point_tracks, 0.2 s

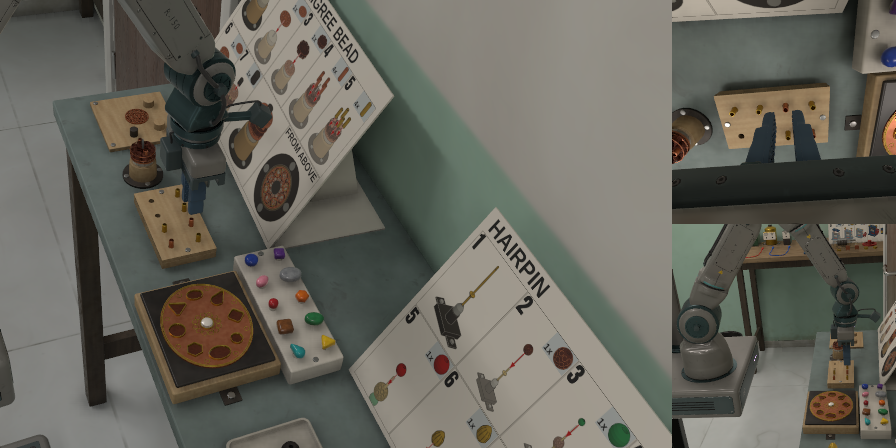R -203 -35 1301, -15 70 70, 42 69 -60, 16. Base. Camera 984, 15 -70 -70
0: (195.4, 133.7, 1.217)
1: (187.7, 190.0, 1.312)
2: (195.8, 207.0, 1.290)
base: (0.000, 0.000, 0.000)

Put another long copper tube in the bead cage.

0: (196.1, 148.6, 1.234)
1: (188.6, 203.1, 1.329)
2: (196.7, 220.2, 1.307)
